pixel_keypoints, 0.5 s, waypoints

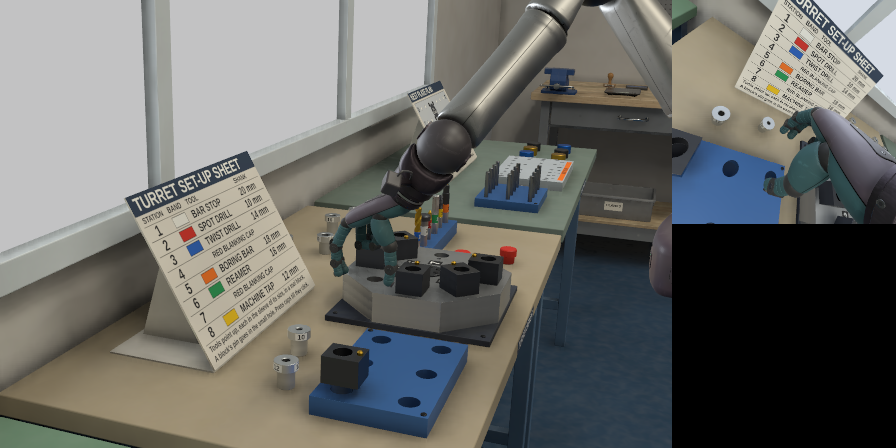R 44 74 1300, -2 96 28, -85 -17 51, 69, tips 15 5 125, 23 89 126, 6 88 126, -10 40 66, -21 39 59. Base. Camera 590, 2 -96 -27

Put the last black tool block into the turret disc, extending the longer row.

R513511405538641412482627401t500500500i500500500m500500500r500500500l500500500
